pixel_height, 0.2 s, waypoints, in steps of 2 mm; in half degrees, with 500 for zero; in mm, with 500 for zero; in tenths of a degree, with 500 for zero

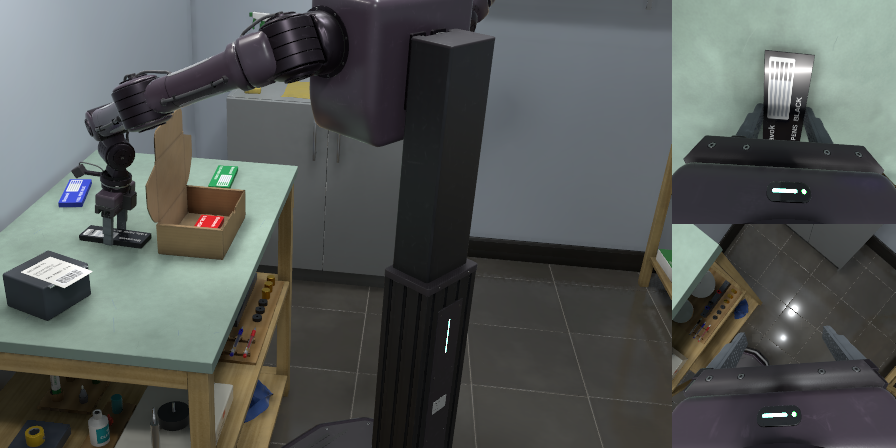R 252 605 2004, -22 91 36, 81 -4 59, 110. L -481 817 1616, -10 99 2, 21 0 98, 56. Base. Camera 1652, 2 43 90, 100 -4 0

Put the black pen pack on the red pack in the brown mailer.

R419109523 L112223432500503500490 B500500500
